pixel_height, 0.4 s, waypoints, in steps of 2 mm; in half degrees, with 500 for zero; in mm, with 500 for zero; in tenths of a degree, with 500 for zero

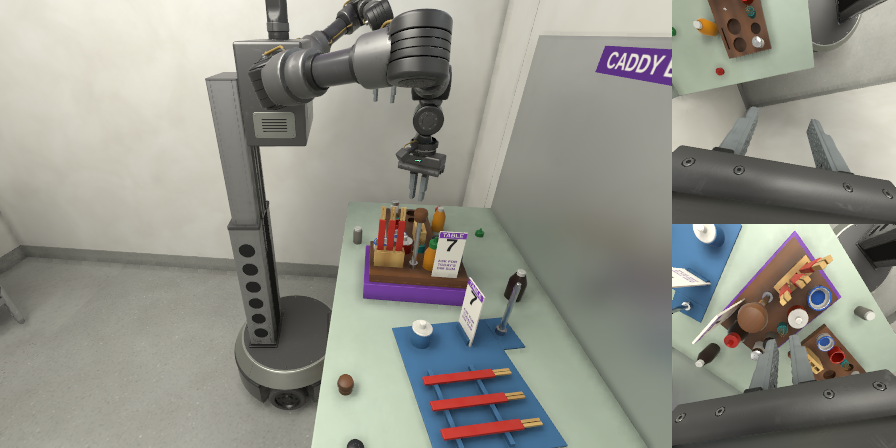R 224 385 801, 0 100 1, -81 0 58, 15. L 189 224 1337, 1 100 -1, -86 1 51, 60. Base. Camera 1507, 0 51 86, 100 0 0

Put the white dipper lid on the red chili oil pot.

R422212559500500501500 L383098641 B500500500
